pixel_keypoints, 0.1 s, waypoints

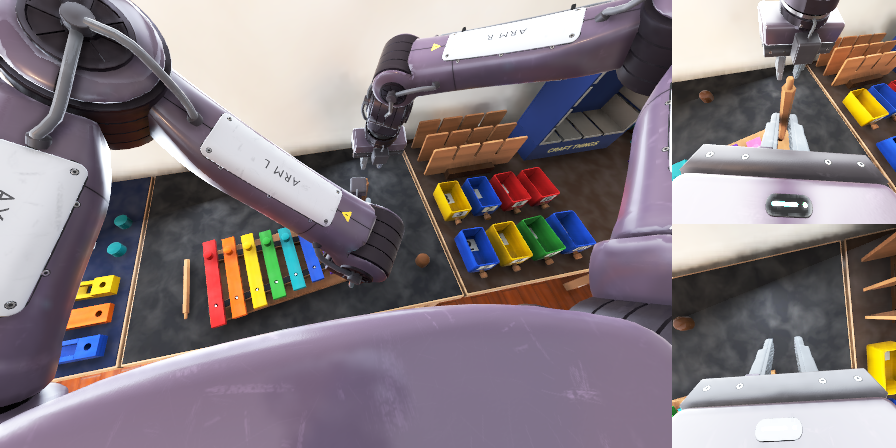R 89 -154 669, -2 26 96, 100 -8 5, 30. L 57 -45 573, 16 -44 88, 98 17 -10, 13. Base. Camera 1369, 0 -49 -87

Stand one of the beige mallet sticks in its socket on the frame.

R543366499524409499544407499 L520505501529468502521466500 B500500500
